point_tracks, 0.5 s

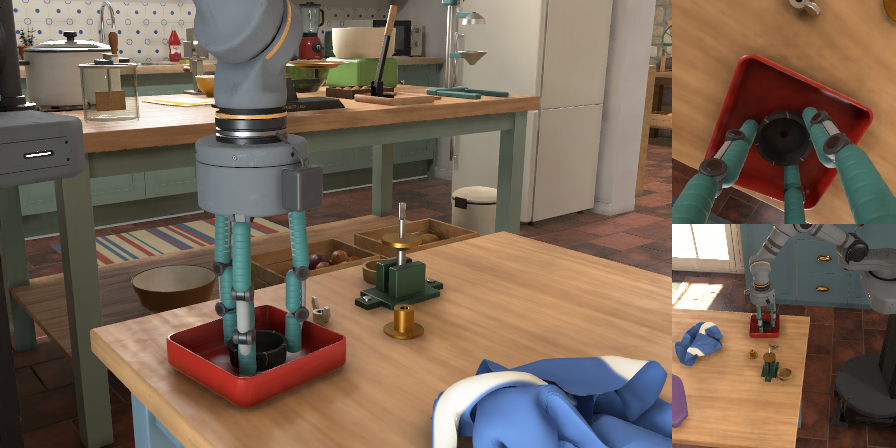R -76 115 697, 0 97 26, 93 -9 35, 55. Base. Camera 314, 0 -97 -26
0: (253.3, 222.2, 0.666)
1: (218.0, 347.9, 0.684)
2: (293.8, 336.3, 0.710)
base: (0.000, 0.000, 0.000)

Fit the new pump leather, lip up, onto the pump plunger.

0: (253.4, 224.3, 0.666)
1: (210.3, 351.0, 0.682)
2: (301.1, 337.1, 0.714)
